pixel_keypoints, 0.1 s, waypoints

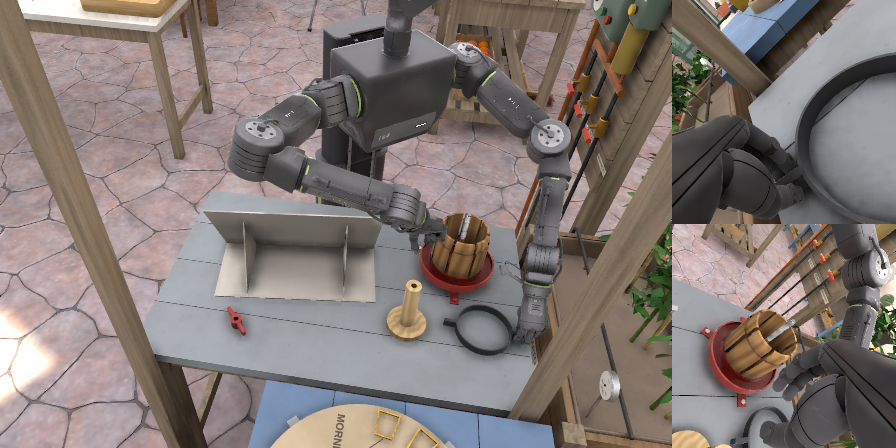R 194 48 1152, 6 76 65, 73 -48 50, 27, tips 12 20 104, 20 60 105, 5 60 105, -8 34 55, -18 33 50. L 450 273 1270, -4 72 69, 15 -68 72, 5, tips 13 -30 104, 20 -47 105, 5 -48 105, -9 -36 47, -18 -35 43. Base. Camera 1837, 3 -72 -69

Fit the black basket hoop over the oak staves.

R595508535590575533598559532t500500500i500500500m500500500r500500500l499500499 L695621503680660501680669505t503479491i498512495m500509495r500500500l501501501 B500500500
